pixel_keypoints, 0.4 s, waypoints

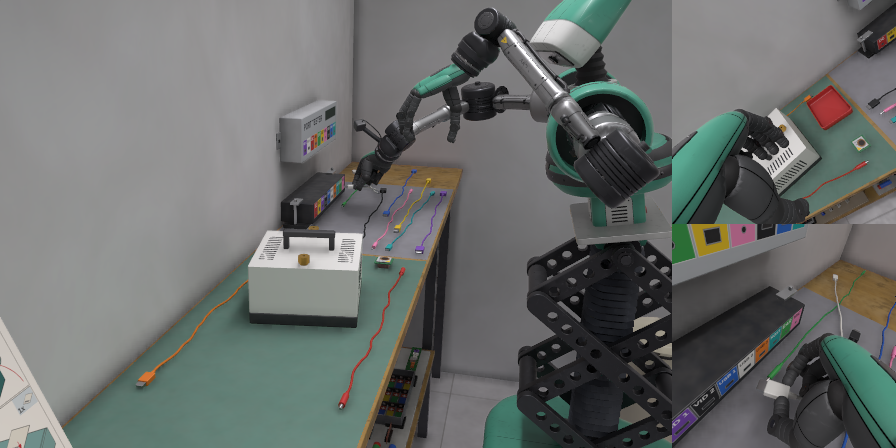R 50 -93 1869, -47 85 23, -7 -30 95, 5, tips 18 33 106, 18 60 108, 7 45 63, -11 42 56, -22 42 52. L 178 -168 1296, -1 95 30, 97 9 -24, 61, tips 15 -9 125, 21 -85 126, 4 -85 125, -12 -86 122, -27 -87 110. Base. Camera 538, 1 -95 -30

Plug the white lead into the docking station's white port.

R536399501515455511516453506t500505498i501495497r500500500l500500500 L597268500616367499571363500t500500500i500501500m500500500r500500500l500500500 B500500500
